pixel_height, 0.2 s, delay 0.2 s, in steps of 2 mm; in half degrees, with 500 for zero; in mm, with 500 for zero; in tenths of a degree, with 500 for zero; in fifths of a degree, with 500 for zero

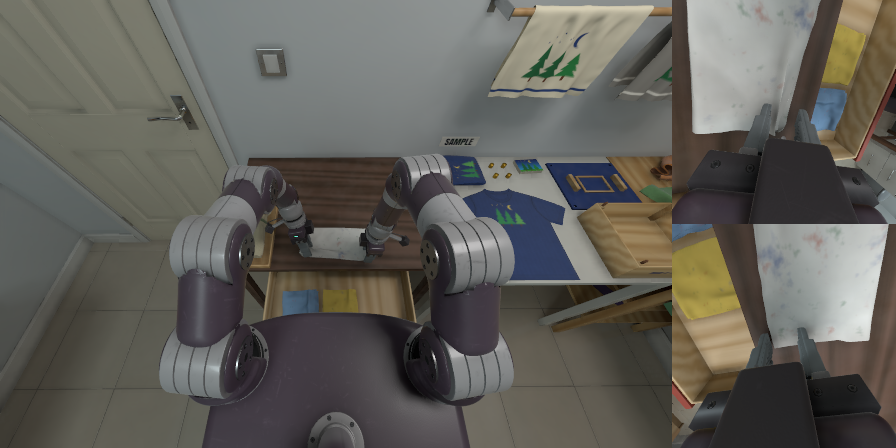R 111 835 409, -11 99 0, 0 0 100, 36. L -99 827 424, 22 93 -29, 0 -30 -95, 34. Base. Head 0 57. Camera 1637, 0 84 54, 100 0 0

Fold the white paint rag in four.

R367255406500500500500 L306247413500500500500 B500500500
